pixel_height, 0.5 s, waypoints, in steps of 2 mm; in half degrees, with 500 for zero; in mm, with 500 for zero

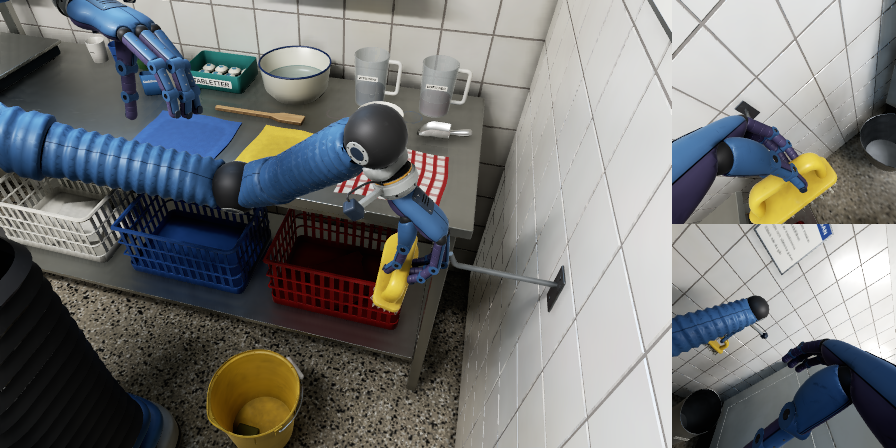R -238 332 559, 21 92 -34, 80 -36 -48, 116, tips 15 -27 139, 23 111 142, 6 111 142, -11 112 137. L 110 580 487, -17 99 -3, -95 -16 26, 23, tips 15 -20 145, 24 -58 143, 6 -59 142, -11 -59 138. Camera 1611, 0 70 71, 100 0 0

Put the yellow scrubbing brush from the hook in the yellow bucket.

R158108639500500500500 L346340446459464510485t502470498i496518493m500508497r501505498
